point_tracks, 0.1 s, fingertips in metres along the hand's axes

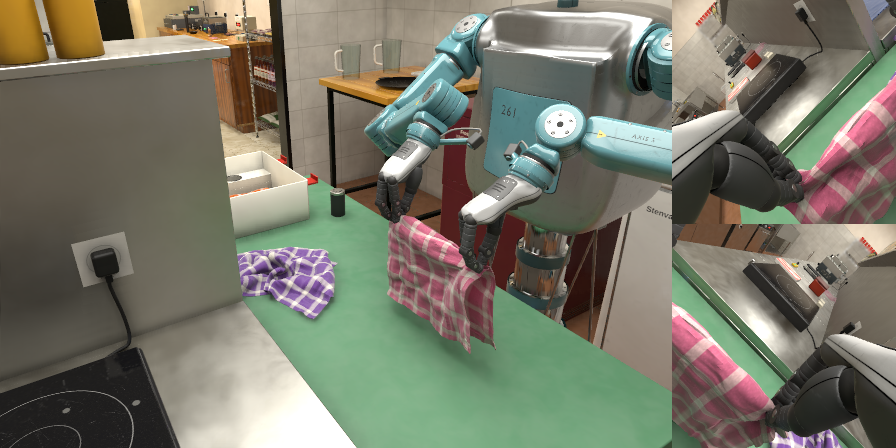R 112 -15 946, -4 92 39, -81 20 -55, 0, tips 13 37 125, 17 49 125, 5 49 125. L 215 57 790, -4 92 40, 90 -14 42, 0, tips 15 -38 125, 21 -51 126, 5 -50 125. Base. Camera 601, -3 -90 -44
0: (402.0, 151.4, 0.899)
1: (400.0, 214.0, 0.952)
2: (391.9, 216.1, 0.941)
3 thumb: (0.013, 0.037, 0.125)
4 index: (0.017, 0.049, 0.125)
5 middle: (0.005, 0.049, 0.125)
10: (488.0, 186.0, 0.742)
11: (480.5, 259.0, 0.794)
12: (470.3, 261.2, 0.786)
13 thumb: (0.015, -0.038, 0.125)
14 index: (0.021, -0.051, 0.126)
15 middle: (0.005, -0.050, 0.125)
base: (0.000, 0.000, 0.000)

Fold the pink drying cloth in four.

0: (402.7, 148.5, 0.896)
1: (400.6, 211.4, 0.949)
2: (392.3, 213.5, 0.938)
3 thumb: (0.018, 0.062, 0.116)
4 index: (0.020, 0.034, 0.119)
5 middle: (0.005, 0.044, 0.122)
10: (489.0, 182.7, 0.739)
11: (481.5, 256.2, 0.791)
12: (471.2, 258.4, 0.783)
13 thumb: (0.018, -0.062, 0.116)
14 index: (0.019, -0.035, 0.119)
15 middle: (0.005, -0.044, 0.122)
